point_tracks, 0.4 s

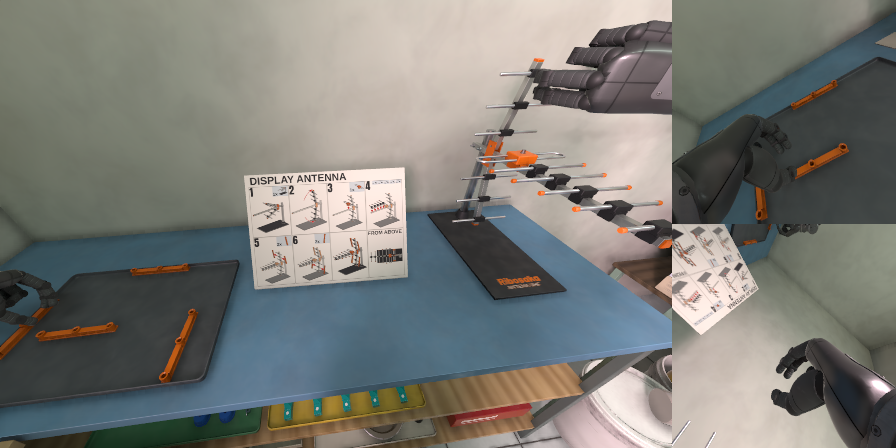R 301 -189 322, -8 -58 81, -100 5 -5, 24, tips 15 28 124, 24 66 125, 6 66 125, -10 40 66, -22 39 59. L -612 178 494, 20 77 60, 13 59 -80, 26, tips 15 -27 124, 23 -67 125, 6 -67 125, -10 -40 66, -22 -39 59. Base. Head 9 29. Camera 517, -2 -81 -58
0: (666.5, 94.9, 0.225)
1: (574.8, 81.7, 0.324)
2: (544.0, 82.4, 0.321)
3: (0.015, 0.028, 0.124)
4: (0.024, 0.066, 0.125)
5: (0.006, 0.066, 0.125)
6: (-0.010, 0.040, 0.066)
7: (-0.022, 0.039, 0.059)
10: (-27.4, 271.7, 0.421)
11: (27.3, 319.8, 0.476)
12: (46.5, 300.2, 0.512)
13: (0.015, -0.027, 0.124)
14: (0.023, -0.067, 0.125)
15: (0.006, -0.067, 0.125)
16: (-0.010, -0.040, 0.066)
17: (-0.022, -0.039, 0.059)
base: (0.000, 0.000, 0.000)
head: (0.151, 0.500)

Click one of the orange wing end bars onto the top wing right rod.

0: (666.1, 94.9, 0.225)
1: (574.5, 81.8, 0.324)
2: (543.8, 82.5, 0.321)
3: (0.015, 0.027, 0.124)
6: (-0.010, 0.040, 0.065)
7: (-0.021, 0.039, 0.059)
10: (-18.7, 285.3, 0.440)
11: (31.3, 330.5, 0.494)
12: (49.4, 310.9, 0.531)
15: (0.006, -0.068, 0.125)
17: (-0.022, -0.039, 0.060)
head: (0.149, 0.498)
